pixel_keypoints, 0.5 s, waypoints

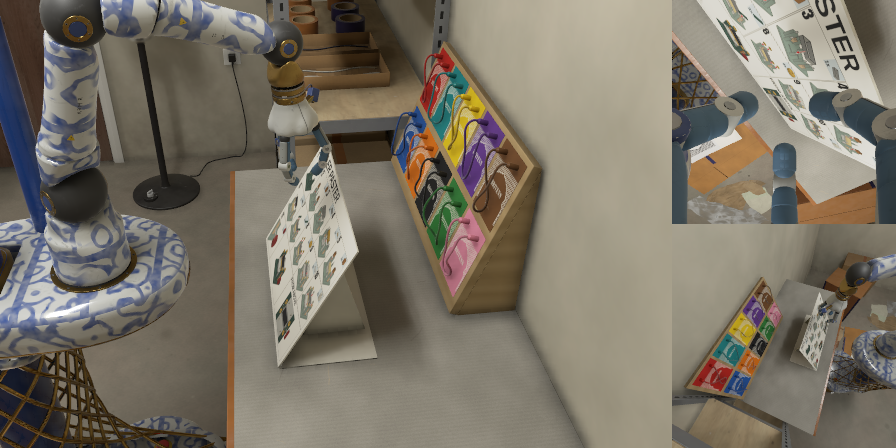R -67 -102 1283, 10 81 58, 60 42 -69, 40, tips 0 -28 147, 24 14 147, -24 14 147. Base. Camera 963, -1 -82 -57

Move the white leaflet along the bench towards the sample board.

R455332499456409497472425500t500500500i499500500m500500500 B500500500
